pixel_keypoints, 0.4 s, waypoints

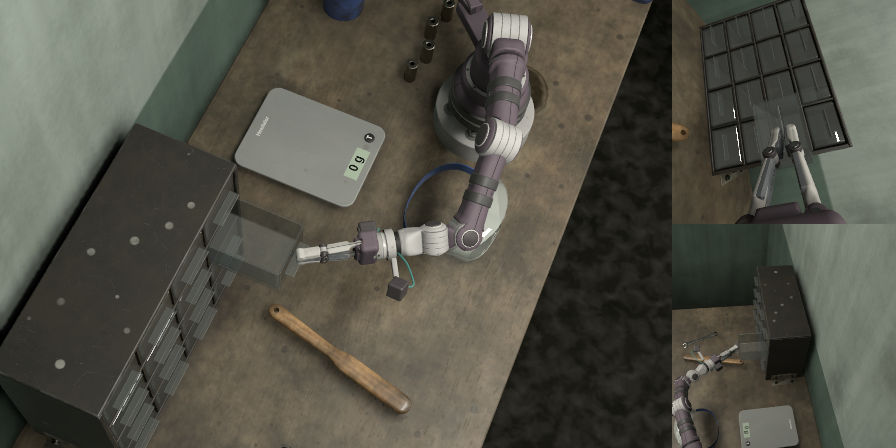R -42 46 1629, -99 13 -11, 4 -43 -90, 3. Camera 1676, 4 -44 -90

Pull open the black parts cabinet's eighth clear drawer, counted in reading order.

R557532500476554498477546501
